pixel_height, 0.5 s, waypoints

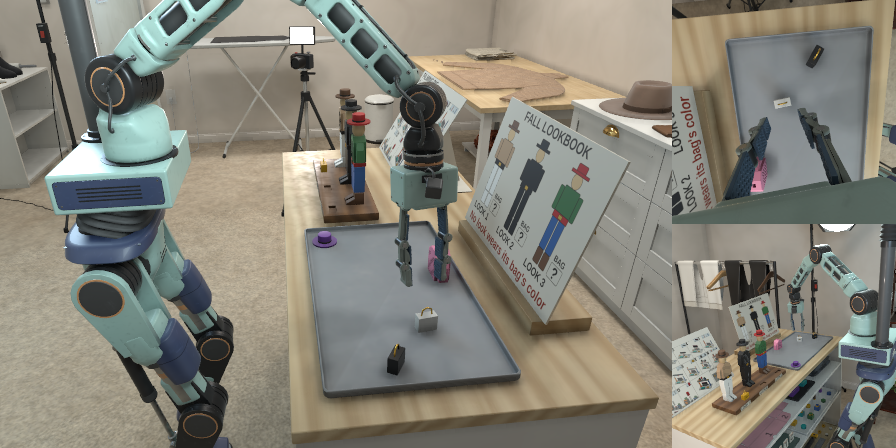R 143 474 759, 4 99 -14, -96 -1 -30, 51. Base. Camera 586, -1 45 89, 100 2 0

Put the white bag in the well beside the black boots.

R427288085502505500500 B500500500
